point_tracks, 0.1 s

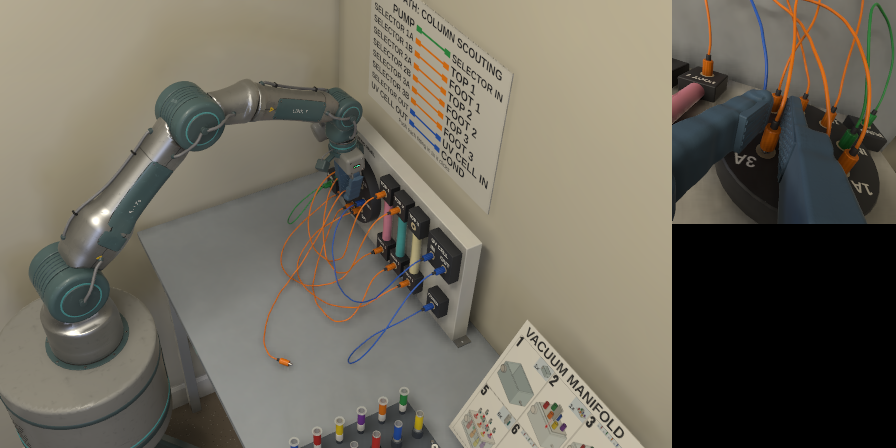R 27 -80 1938, 7 70 71, -49 -60 64, 12. Base. Camera 1451, 0 -73 -69
0: (343.0, 152.4, 1.853)
1: (349.4, 193.9, 1.928)
2: (342.9, 186.4, 1.948)
base: (0.000, 0.000, 0.000)

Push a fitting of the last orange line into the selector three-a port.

0: (346.5, 150.3, 1.855)
1: (350.2, 191.2, 1.932)
2: (346.1, 186.5, 1.945)
